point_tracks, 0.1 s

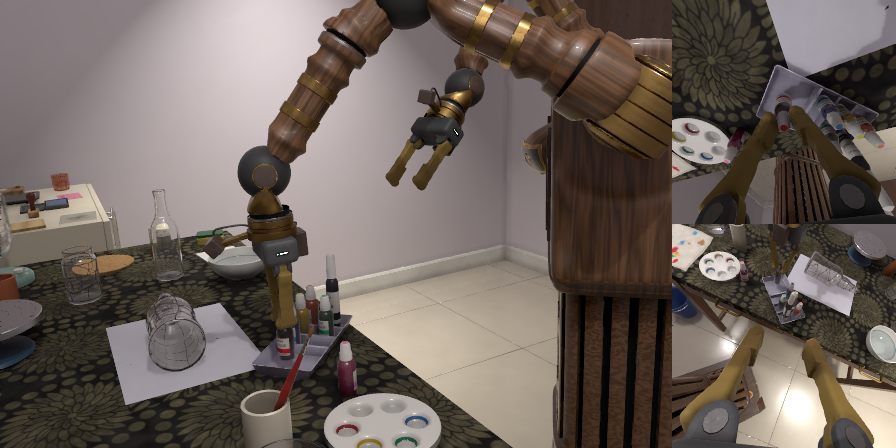R 125 -81 1020, -53 80 -27, -62 -15 77, 50. L -77 131 850, 10 96 25, -35 -21 91, 15. Camera 418, -6 -97 -25
0: (440.1, 124.2, 1.053)
1: (421.5, 178.1, 0.993)
2: (392.9, 174.6, 1.047)
10: (271.6, 234.1, 0.820)
11: (279.0, 309.1, 0.866)
12: (285.5, 317.6, 0.834)

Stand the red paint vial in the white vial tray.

0: (440.1, 124.2, 1.053)
1: (421.6, 178.1, 0.993)
2: (392.9, 174.6, 1.047)
10: (272.5, 238.7, 0.822)
11: (280.3, 314.0, 0.866)
12: (285.7, 321.2, 0.839)
